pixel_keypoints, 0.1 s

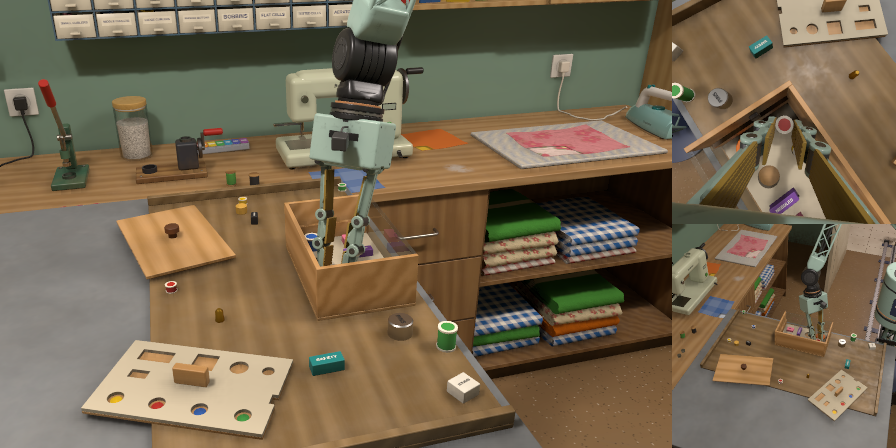R 2 59 1098, -13 98 16, -89 -19 41, 30. Camera 622, 0 -90 -44

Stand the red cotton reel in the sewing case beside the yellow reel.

R510449500512555501489547499
